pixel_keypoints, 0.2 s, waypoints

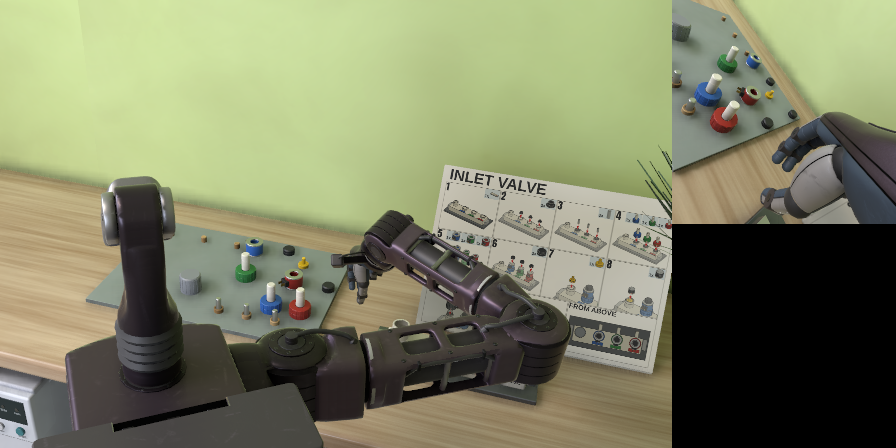R 39 114 1302, -8 84 54, -17 -55 82, 24, tips 13 21 105, 20 57 106, 5 58 105, -8 33 56, -18 33 50. Base. Camera 877, 5 -86 -51

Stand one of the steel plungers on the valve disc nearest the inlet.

R495501510492598511487578507t500502499i500497499m500498499r500500500l500500500 B500500500
